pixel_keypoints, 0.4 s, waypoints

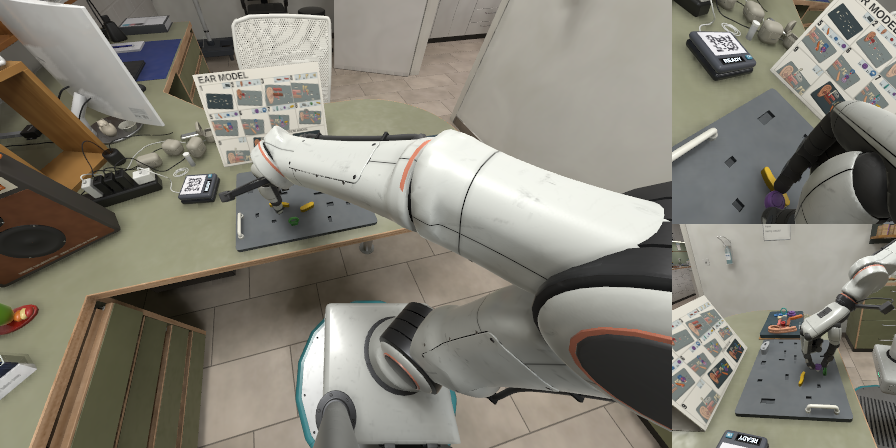R -176 -60 658, -1 55 83, -47 -74 48, 7, tips 21 46 177, 22 86 178, 9 62 95, -14 58 84, -30 58 76. Camera 602, 0 -56 -83

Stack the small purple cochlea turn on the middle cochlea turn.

R463394499470447502468441496t501511497i501489497m500501495r499503496l500501496
